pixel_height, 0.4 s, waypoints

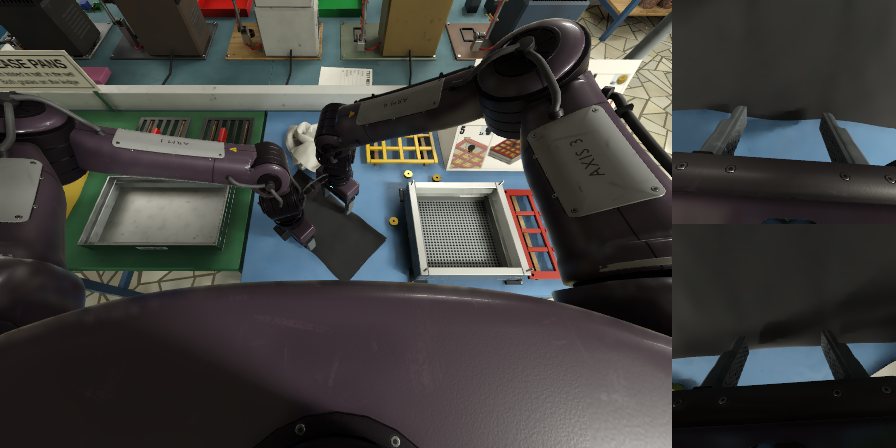R 4 634 366, 0 100 -1, -73 1 69, 76. L -97 634 259, 5 100 5, 73 -1 -69, 76. Base. Camera 668, 0 91 42, 100 0 0

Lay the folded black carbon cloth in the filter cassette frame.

R336204011501500501490 L300238011502501499490 B500500500
